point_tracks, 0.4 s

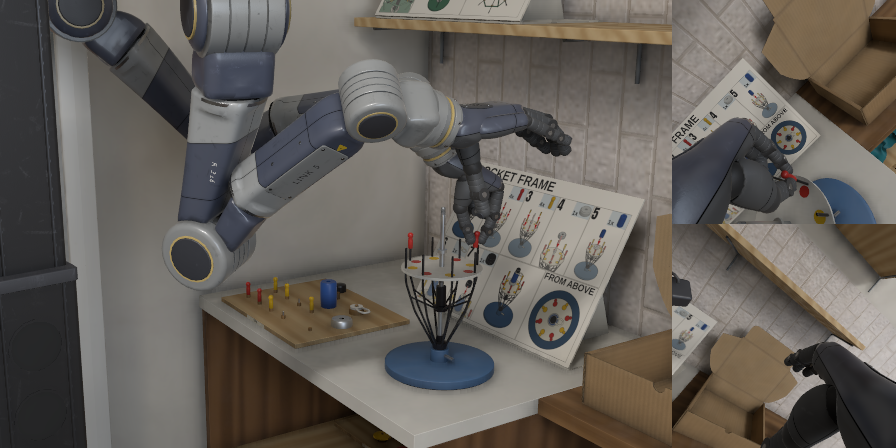R 217 -57 1145, 50 73 47, 72 -65 24, 96, tips 15 -12 123, 21 106 124, 4 106 125, -13 107 122, -28 104 102. L 214 18 1447, 0 97 24, -94 8 -34, 0, tips 14 -38 124, 16 -55 125, 7 -45 63, -10 -43 56, -22 -42 51. Base. Camera 597, 0 -97 -24
0: (471.2, 97.0, 1.090)
1: (482.1, 206.8, 1.131)
2: (546.6, 145.1, 1.160)
3: (0.015, -0.012, 0.123)
4: (0.021, 0.106, 0.124)
5: (0.004, 0.106, 0.125)
6: (-0.013, 0.107, 0.122)
7: (-0.028, 0.104, 0.102)
10: (478.7, 157.0, 1.419)
11: (469.8, 235.4, 1.444)
12: (481.5, 234.3, 1.451)
13: (0.014, -0.038, 0.124)
14: (0.016, -0.055, 0.125)
15: (0.007, -0.045, 0.063)
16: (-0.010, -0.043, 0.056)
17: (-0.022, -0.042, 0.051)
base: (0.000, 0.000, 0.000)

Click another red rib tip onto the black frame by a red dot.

0: (471.0, 97.0, 1.090)
1: (482.0, 206.7, 1.132)
2: (546.5, 145.0, 1.160)
10: (478.4, 164.8, 1.423)
11: (469.5, 242.8, 1.448)
12: (481.1, 241.6, 1.455)
13: (0.018, -0.051, 0.119)
14: (0.019, -0.042, 0.120)
16: (-0.011, -0.042, 0.056)
